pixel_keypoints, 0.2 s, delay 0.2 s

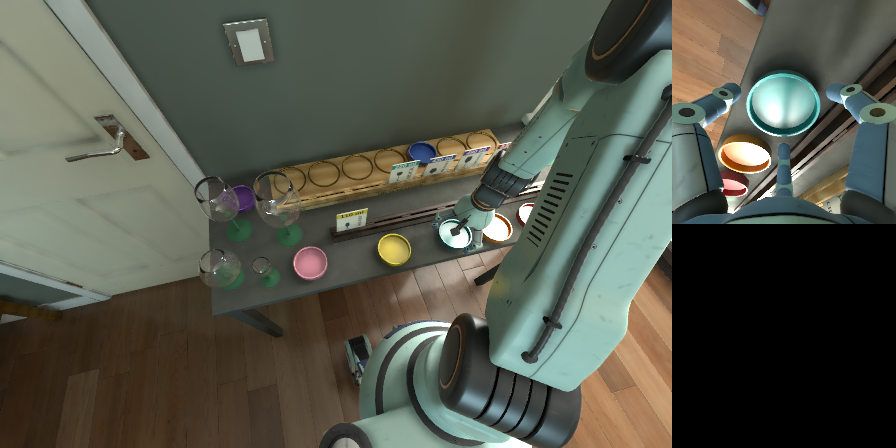R 343 18 763, 0 47 88, -24 -85 46, 105, tips 0 -61 147, 52 30 146, -52 30 147. Base. Head -14 62. Camera 717, 0 -47 -88

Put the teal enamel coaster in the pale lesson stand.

R637479516629543512608482516t500500500i500500500m500500500 B500500500 E501500
